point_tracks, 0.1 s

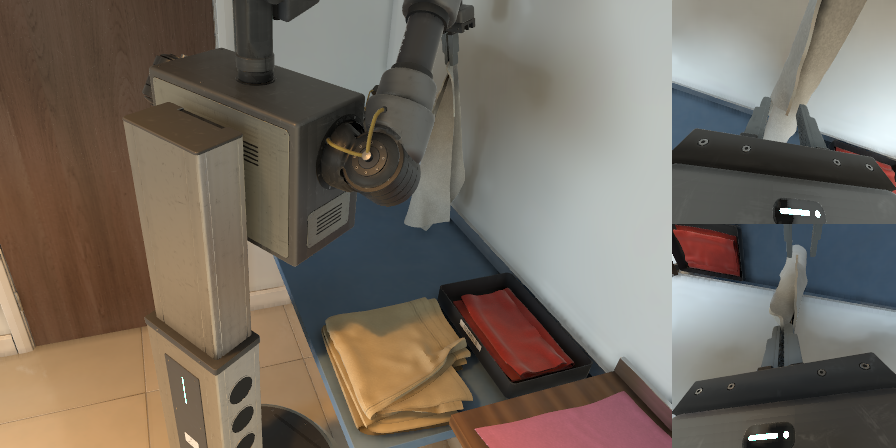R 270 -385 1310, 18 81 56, -63 -34 70, 4. L 190 -225 1400, 82 3 57, 48 51 -71, 37. Base. Camera 924, 5 -83 -56
0: (447.0, 5.5, 1.243)
1: (454.4, 58.9, 1.301)
2: (446.5, 57.5, 1.318)
10: (373.9, 126.6, 1.331)
11: (417.9, 137.5, 1.380)
12: (404.7, 128.6, 1.420)
base: (0.000, 0.000, 0.000)

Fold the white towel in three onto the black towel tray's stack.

0: (446.9, 5.4, 1.243)
1: (454.7, 58.9, 1.300)
2: (446.0, 57.4, 1.319)
10: (378.3, 127.4, 1.338)
11: (421.9, 138.3, 1.387)
12: (408.7, 129.3, 1.428)
